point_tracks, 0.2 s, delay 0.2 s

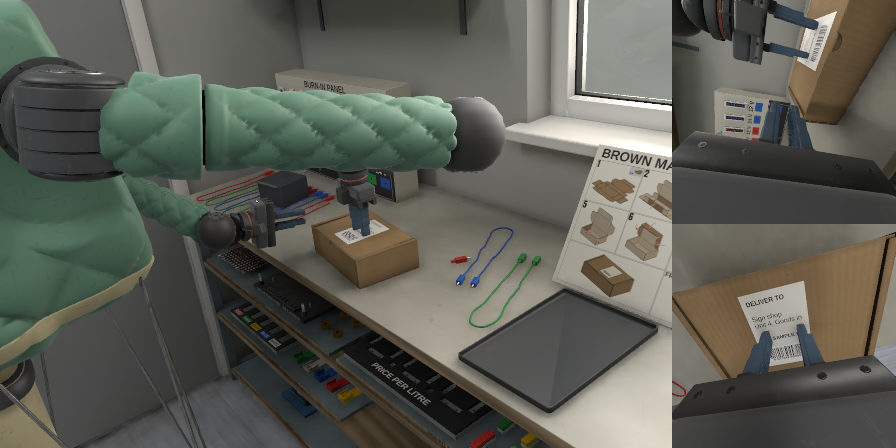R 61 9 1466, 14 90 41, 44 31 -84, 36. L -89 -18 1486, 90 -17 41, 1 94 35, 13. Base. Camera 699, -13 -90 -41
0: (353.6, 180.7, 1.417)
1: (354.7, 223.1, 1.489)
2: (365.5, 230.4, 1.442)
10: (252.3, 224.0, 1.437)
11: (299.0, 222.1, 1.492)
12: (298.5, 209.5, 1.480)
base: (0.000, 0.000, 0.000)

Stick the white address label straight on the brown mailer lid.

0: (349.8, 178.1, 1.410)
1: (350.9, 220.9, 1.482)
2: (361.6, 228.1, 1.435)
10: (253.1, 224.3, 1.438)
11: (299.7, 222.5, 1.493)
12: (299.2, 209.8, 1.482)
